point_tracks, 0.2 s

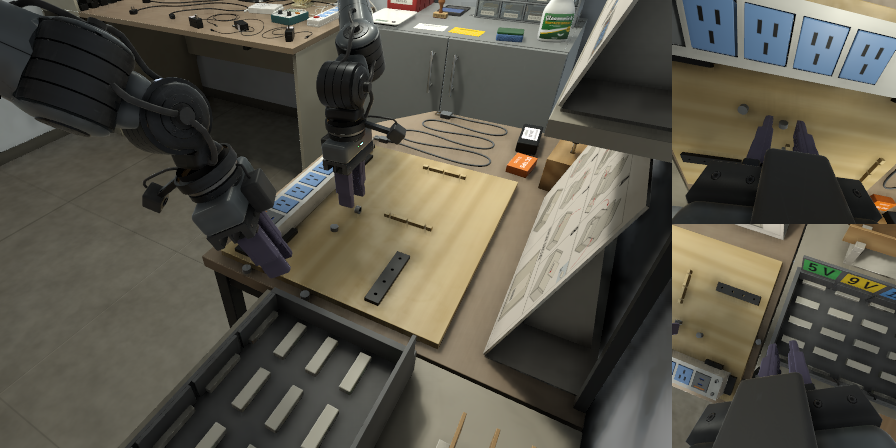R -73 43 547, 44 70 56, -1 63 -78, 16. L 30 -55 831, 9 80 60, 51 -55 66, 31. Base. Camera 531, -3 -78 -63
0: (218.5, 184.8, 0.480)
1: (277.6, 248.1, 0.561)
2: (274.2, 268.5, 0.533)
10: (346.0, 134.7, 0.760)
11: (357.6, 186.7, 0.848)
12: (344.2, 200.7, 0.814)
base: (0.000, 0.000, 0.000)

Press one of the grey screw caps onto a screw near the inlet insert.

0: (218.6, 184.8, 0.480)
1: (277.6, 248.0, 0.562)
2: (274.3, 268.4, 0.533)
10: (346.0, 134.4, 0.761)
11: (357.4, 186.4, 0.849)
12: (344.1, 200.3, 0.816)
